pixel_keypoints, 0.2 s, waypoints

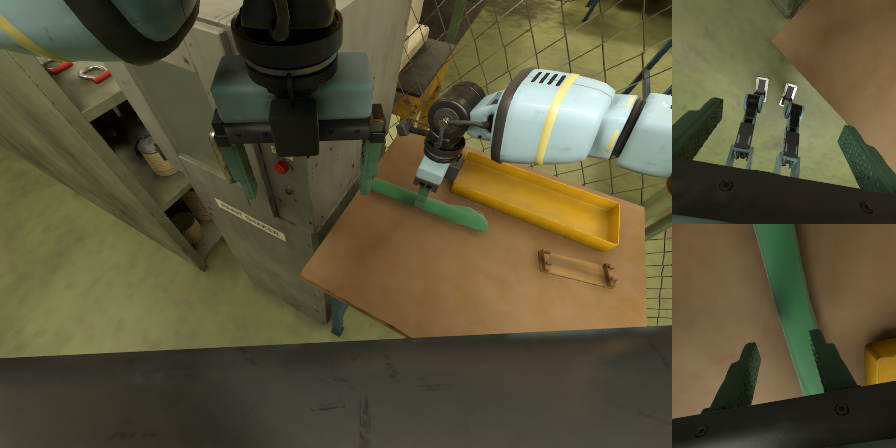R 196 -66 642, 0 56 83, 49 -72 49, 49. L -30 -43 306, 0 56 83, 100 -4 3, 110. Base. Camera 556, 0 -56 -83

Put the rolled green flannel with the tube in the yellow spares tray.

R603393514581472510592438515
